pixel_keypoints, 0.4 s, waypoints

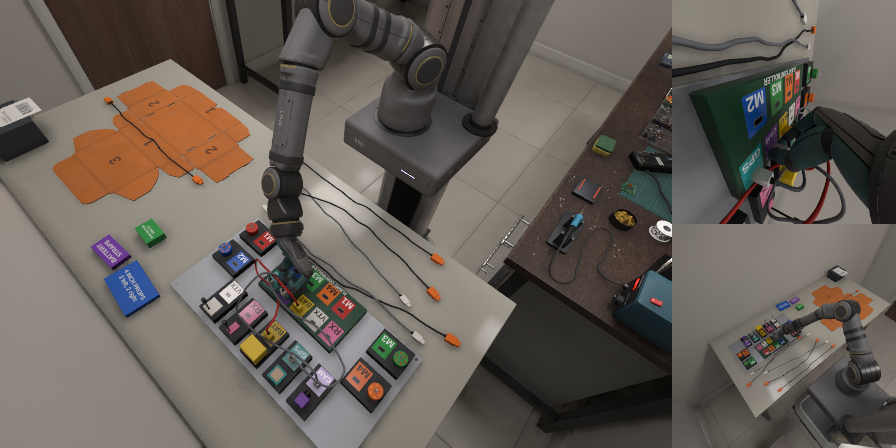R -105 136 708, -48 84 26, 79 54 -28, 0, tips 16 32 104, 13 51 105, 6 38 53. Base. Camera 696, 5 -57 -82

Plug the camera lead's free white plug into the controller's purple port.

R474528512443596512450605512t501530482i507468481m500500500
